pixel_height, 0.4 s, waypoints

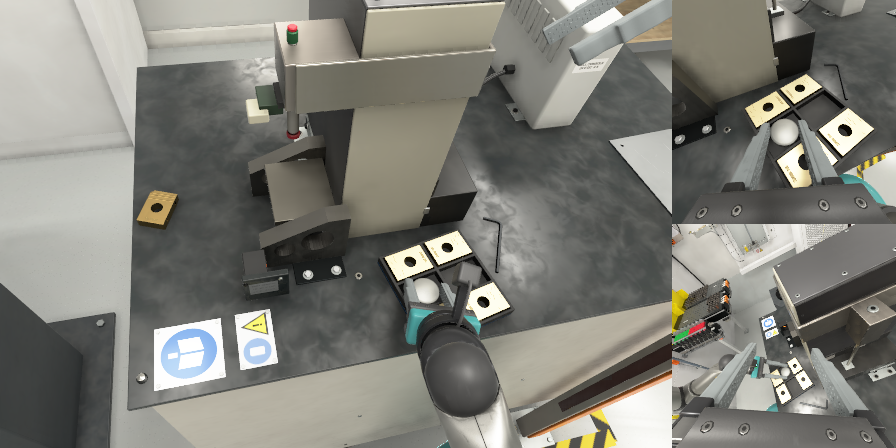R 248 253 407, -77 62 -14, 13 37 92, 80. L 174 594 303, 9 65 75, 99 0 -12, 41. Camera 623, 6 82 57, 100 -7 0

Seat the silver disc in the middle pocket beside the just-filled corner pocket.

R569039370 L425289027500500500490
